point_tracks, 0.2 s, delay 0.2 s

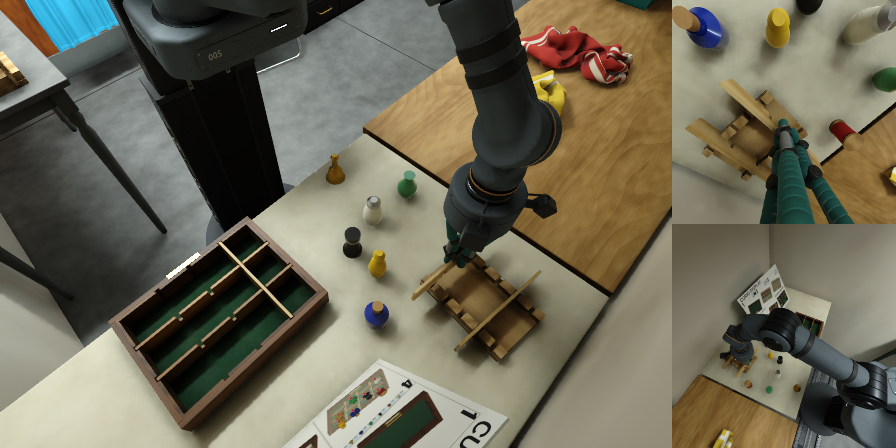R 213 58 685, 4 54 84, -63 -64 44, 10. Base. Camera 672, -3 -54 -84
0: (473.3, 218.2, 0.584)
1: (462.0, 261.6, 0.678)
2: (448.9, 250.0, 0.691)
base: (0.000, 0.000, 0.000)

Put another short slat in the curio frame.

0: (435.5, 211.0, 0.530)
1: (427.4, 255.1, 0.628)
2: (415.9, 249.6, 0.634)
